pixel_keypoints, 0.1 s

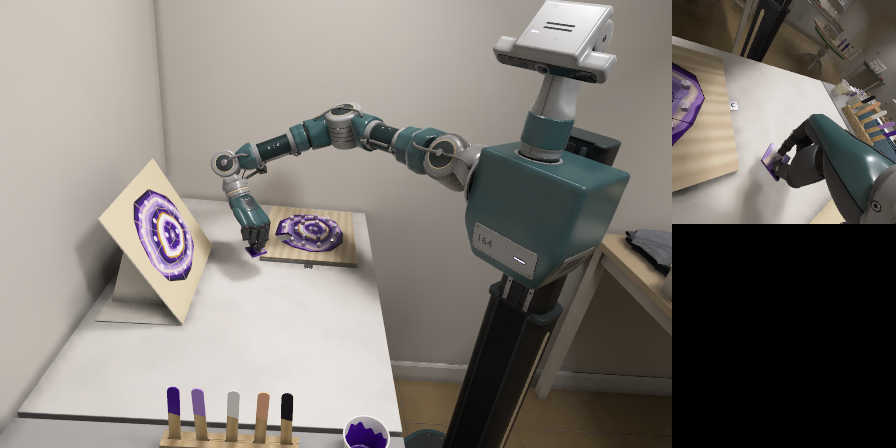R -210 56 1201, -10 88 47, 74 38 -55, 1, tips 15 34 124, 16 57 125, 7 44 63, -10 42 57, -22 40 52. Base. Camera 1512, 10 -88 -47

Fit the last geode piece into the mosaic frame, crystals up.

R433455547430513543433516547t501511496i502490497m500501499r500500500l500501499 B500500500
